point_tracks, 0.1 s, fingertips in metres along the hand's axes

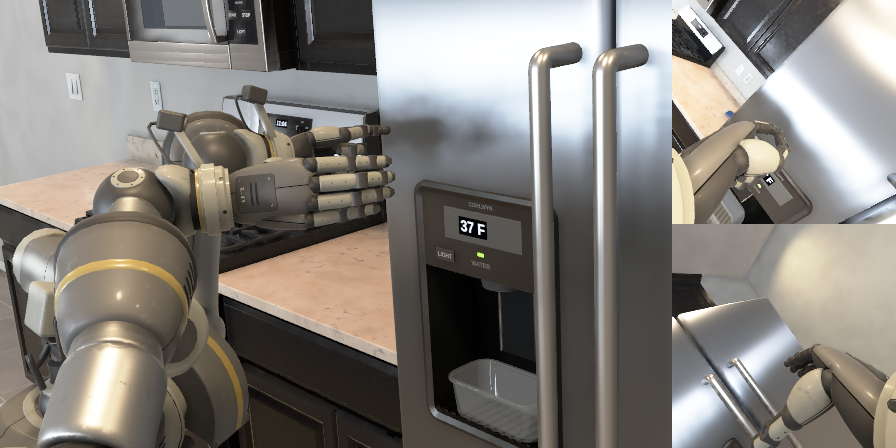R 9 -50 926, 73 -12 67, 68 -3 -74, 81, tips 13 -10 103, 18 89 104, 3 90 105, -11 90 102, -24 88 86. L 52 -97 1165, 98 2 -17, -17 18 -97, 0, tips 28 -66 79, 24 -93 102, 4 -34 53, -8 -32 50, -18 -32 46. Camera 1693, -8 -96 -27
0: (245.0, 181.6, 0.845)
1: (309.9, 173.6, 0.963)
2: (381.9, 166.5, 0.889)
3 thumb: (0.013, -0.010, 0.103)
4 index: (0.018, 0.089, 0.104)
5 middle: (0.003, 0.090, 0.105)
6 ring: (-0.011, 0.090, 0.102)
7 little: (-0.024, 0.088, 0.086)
10: (280.9, 142.3, 1.186)
11: (377.0, 143.4, 1.156)
12: (379.2, 141.7, 1.175)
13 thumb: (0.028, -0.066, 0.079)
14 index: (0.024, -0.093, 0.102)
15 middle: (0.004, -0.034, 0.053)
16 ring: (-0.008, -0.032, 0.050)
17 little: (-0.018, -0.032, 0.046)

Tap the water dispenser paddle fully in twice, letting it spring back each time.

0: (244.8, 181.5, 0.844)
1: (309.7, 173.5, 0.962)
2: (381.7, 166.4, 0.888)
10: (303.7, 179.3, 1.181)
11: (401.8, 176.4, 1.157)
12: (402.6, 176.2, 1.177)
13 thumb: (0.027, -0.066, 0.079)
14 index: (0.024, -0.092, 0.102)
15 middle: (0.004, -0.034, 0.054)
16 ring: (-0.009, -0.032, 0.050)
